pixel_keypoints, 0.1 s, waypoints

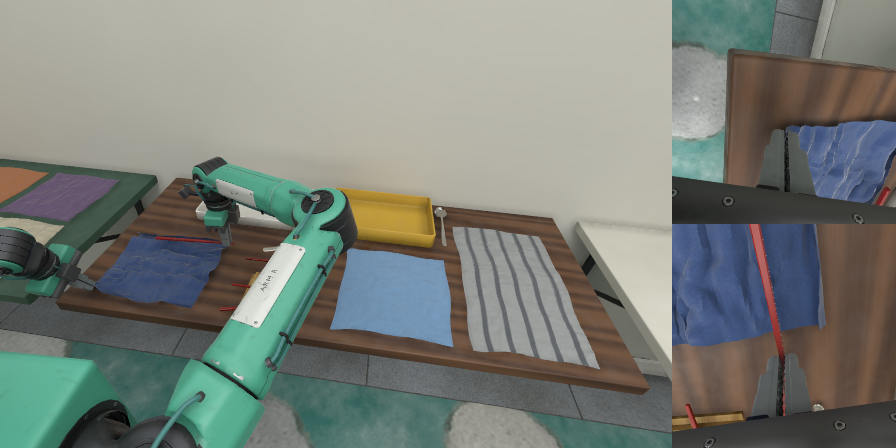R -301 46 963, -3 78 62, 6 -62 78, 4. L -611 149 857, 12 47 88, 14 -88 45, 2. Base. Camera 698, 4 -78 -62

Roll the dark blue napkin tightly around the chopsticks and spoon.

R370473520378529518380521518 L211562499253584497251593501 B500501500
